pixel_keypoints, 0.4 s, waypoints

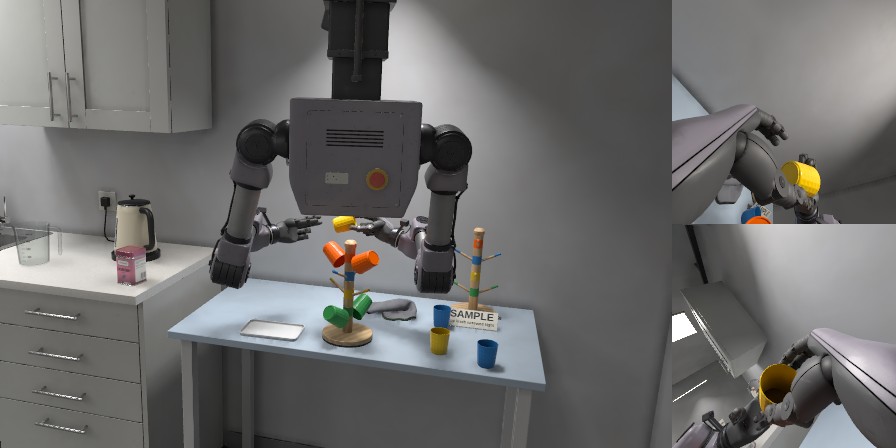R 56 -9 1944, -100 -3 -8, -4 -57 82, 50, tips 15 12 125, 23 77 126, 5 77 125, -12 42 55, -28 39 51. L -66 -11 1948, 98 -18 -11, -10 5 -99, 70, tips 15 -4 125, 24 -89 126, 5 -89 125, -11 -40 66, -27 -38 60. Base. Camera 1568, 3 -98 -22

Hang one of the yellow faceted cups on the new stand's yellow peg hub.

R545493500510495501509479495t501512499i499494499m500494499r500500501l500501499 L443503500477495503481493498t500500500i500500500m500500500r500499499l500500500 B500500500
